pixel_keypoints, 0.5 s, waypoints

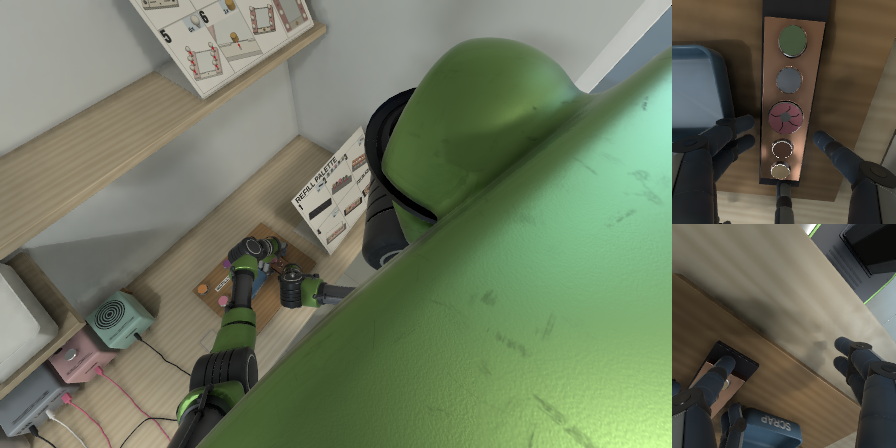R -151 231 936, -10 50 86, 16 86 -48, 109, tips 0 -64 146, 12 62 147, -12 62 147. L -226 142 984, -1 48 88, 58 -71 40, 63, tips 0 41 145, 12 -39 146, -12 -39 146. Base. Camera 969, 0 -47 -88

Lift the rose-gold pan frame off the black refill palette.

R457578511457575505460620508t500512502i500500500m500500500 L432536504445544500433565506t500492500i500508500m500508500 B500500500
